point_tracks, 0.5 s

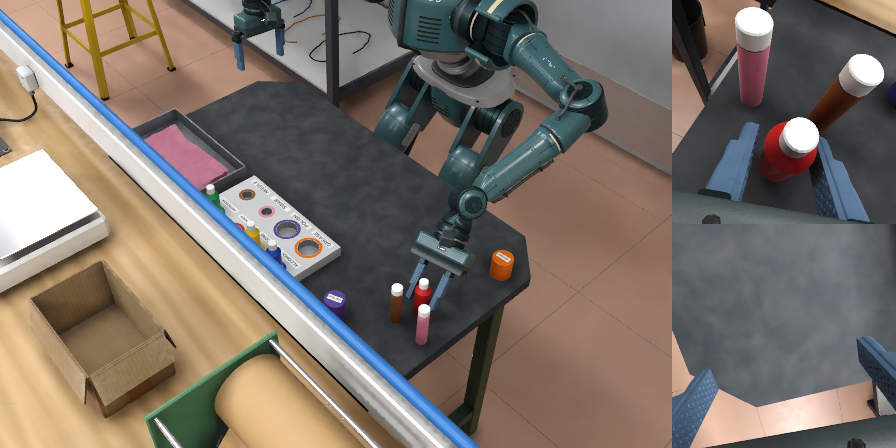R -187 -414 1903, 1 79 62, -76 41 -51, 110. L 169 146 1500, -41 91 10, -81 -41 42, 40. Base. Camera 1212, -1 -71 -71
0: (256.3, 10.4, 1.830)
1: (280.5, 49.0, 1.937)
2: (238.4, 64.5, 1.870)
10: (447.2, 242.0, 1.487)
11: (408.4, 290.5, 1.512)
12: (434.5, 304.3, 1.487)
base: (0.000, 0.000, 0.000)

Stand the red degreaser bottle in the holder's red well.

10: (447.2, 242.0, 1.488)
11: (409.6, 291.2, 1.511)
12: (433.2, 303.6, 1.489)
